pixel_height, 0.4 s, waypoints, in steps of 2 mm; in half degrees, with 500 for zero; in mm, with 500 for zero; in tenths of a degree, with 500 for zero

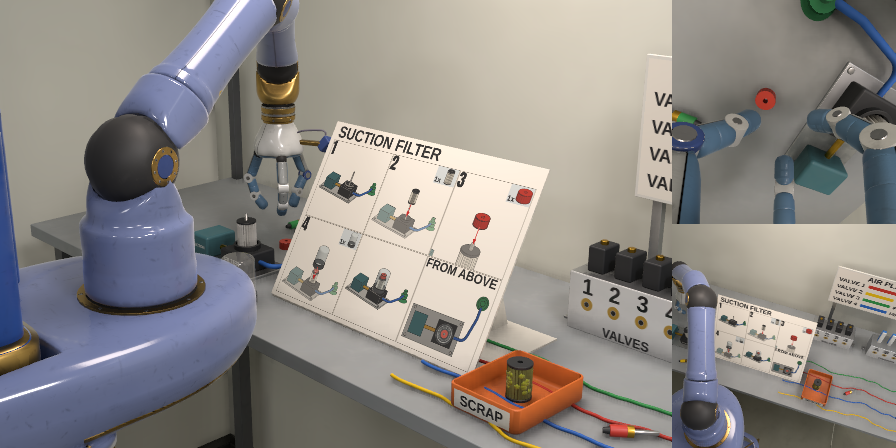R -106 535 1736, -1 100 -2, -76 -2 -64, 45, tips 0 -30 146, 26 15 146, -26 15 146. Base. Camera 1448, 0 31 95, 100 1 0

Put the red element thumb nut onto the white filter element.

R286219437501491499501t500501500i500501500m500500500 B500500500
